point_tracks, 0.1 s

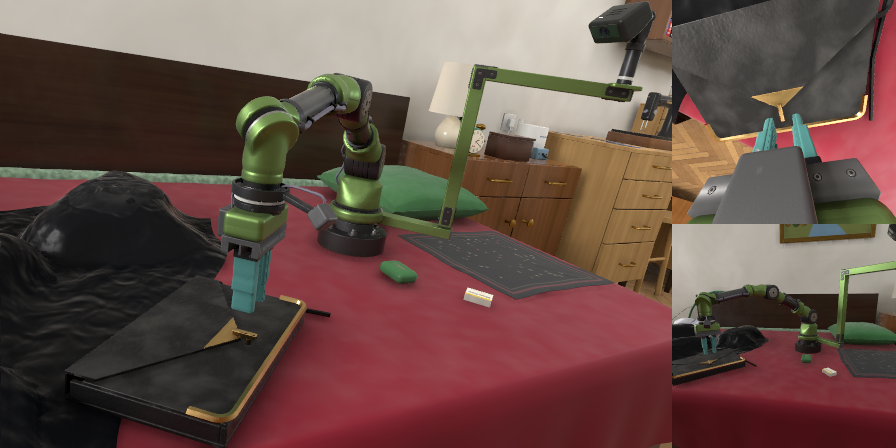R -113 94 621, -15 95 29, 23 -25 94, 26. Camera 382, 15 -95 -28
0: (257.8, 207.4, 0.586)
1: (241.1, 302.1, 0.599)
2: (255.0, 288.5, 0.642)

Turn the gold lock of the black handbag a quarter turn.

0: (259.7, 224.2, 0.587)
1: (243.2, 318.5, 0.600)
2: (256.6, 303.7, 0.643)
